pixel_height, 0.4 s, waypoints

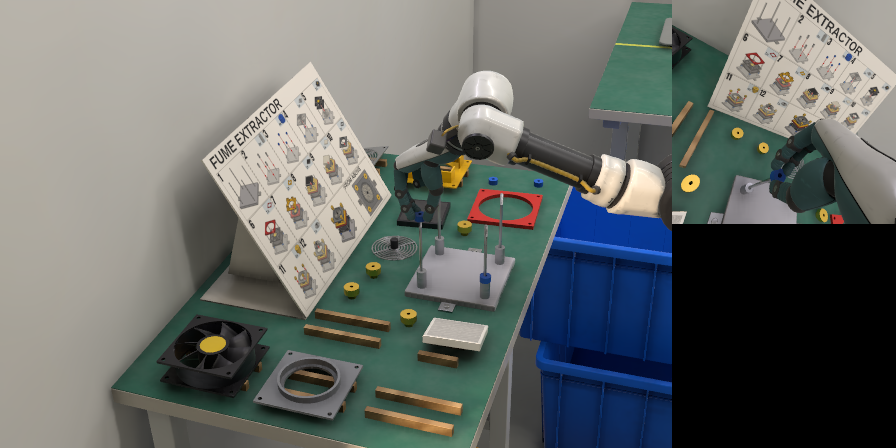R 87 741 1299, 0 100 -3, -80 2 60, 9, tips 14 32 125, 24 56 126, 6 58 125, -10 43 56, -22 42 51. Base. Camera 893, -3 50 86, 100 6 0

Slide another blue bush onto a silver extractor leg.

R419232113490500507491t500509497i499494498m500496498r500500500l501499501 B500500500
